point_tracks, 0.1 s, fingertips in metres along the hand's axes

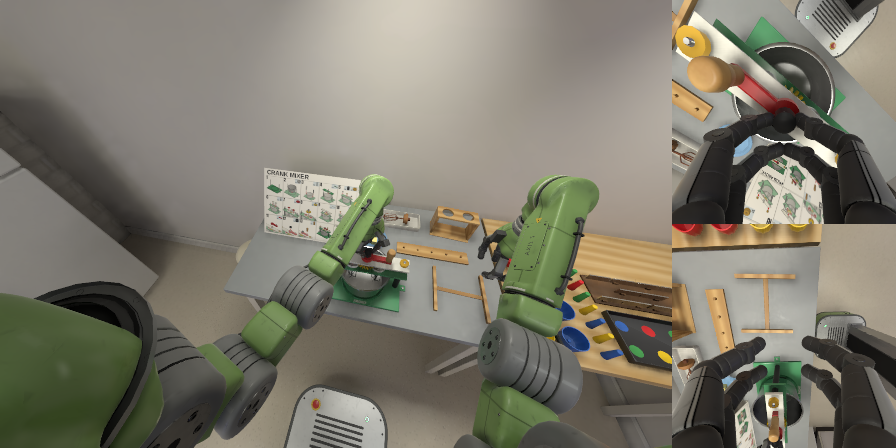R 425 114 614, 0 65 76, -21 74 -64, 40, tips 19 -28 147, 18 28 147, -18 28 146, -18 -28 146. L 100 83 760, 0 66 75, -90 33 -30, 20, tips 19 17 147, 18 -18 146, -18 -5 142, -18 6 142. Base. Camera 833, 0 -66 -75
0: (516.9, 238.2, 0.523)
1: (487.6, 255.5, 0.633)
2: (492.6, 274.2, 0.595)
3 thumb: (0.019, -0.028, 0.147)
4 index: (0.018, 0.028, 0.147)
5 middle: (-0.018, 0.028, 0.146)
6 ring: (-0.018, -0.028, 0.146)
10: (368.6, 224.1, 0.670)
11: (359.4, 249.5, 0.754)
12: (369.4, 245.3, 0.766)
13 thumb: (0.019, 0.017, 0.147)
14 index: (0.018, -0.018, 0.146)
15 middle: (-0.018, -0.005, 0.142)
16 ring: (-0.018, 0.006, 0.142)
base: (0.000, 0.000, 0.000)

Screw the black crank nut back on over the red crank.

0: (516.5, 238.0, 0.524)
1: (487.4, 255.4, 0.634)
2: (492.4, 274.1, 0.596)
10: (371.0, 223.4, 0.671)
11: (363.0, 246.6, 0.762)
12: (370.4, 246.7, 0.762)
13 thumb: (0.018, 0.001, 0.140)
14 index: (0.018, 0.004, 0.137)
15 middle: (-0.018, 0.003, 0.138)
16 ring: (-0.018, -0.003, 0.138)
